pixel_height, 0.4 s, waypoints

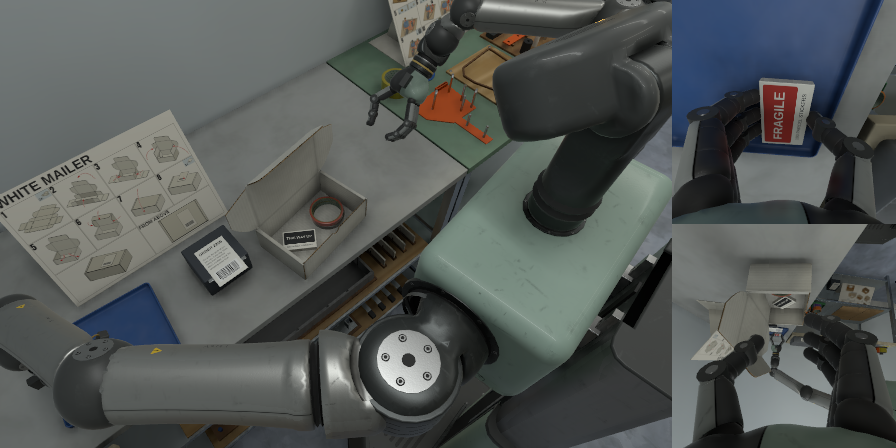R 101 740 772, -54 69 -47, 74 14 -65, 46, tips 0 -33 145, 23 31 147, 0 31 146, -23 31 147. L -532 938 230, 0 100 -1, 62 0 -79, 50, tips 0 35 145, 23 -34 146, 0 -33 147, -23 -33 147. Base. Camera 961, -1 83 56, 100 2 0

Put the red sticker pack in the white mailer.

R382126221500500500499t500500500i500500500m500500500r500499500 L082365100500502500485t500487497i500508499m500508499r500508499 B500500500
